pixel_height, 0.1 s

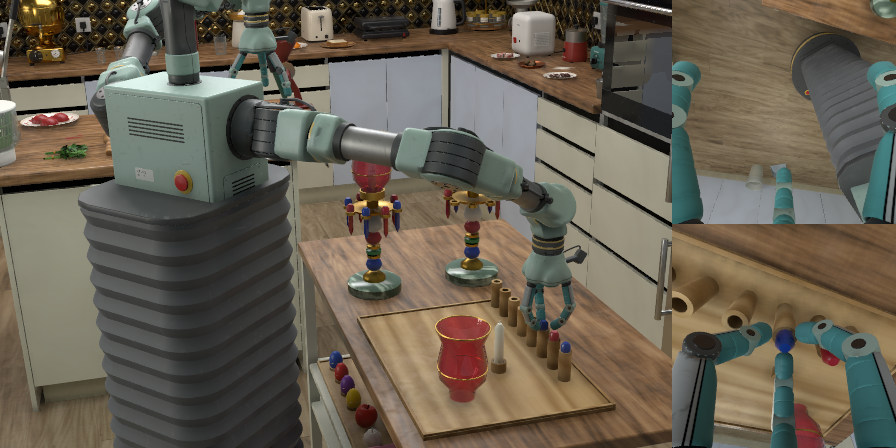R 379 798 1589, 0 100 0, 4 0 -100, 25, tips 0 -21 146, 17 10 147, -17 10 146. L -201 434 2174, 0 100 0, 83 0 -55, 142, tips 0 82 147, 71 -41 147, -71 -41 147. Base. Camera 883, -1 34 94, 100 4 0

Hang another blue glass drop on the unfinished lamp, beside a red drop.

R544320083500500500492t500504500i496498500m504498500 L260087449500500500500 B500500500
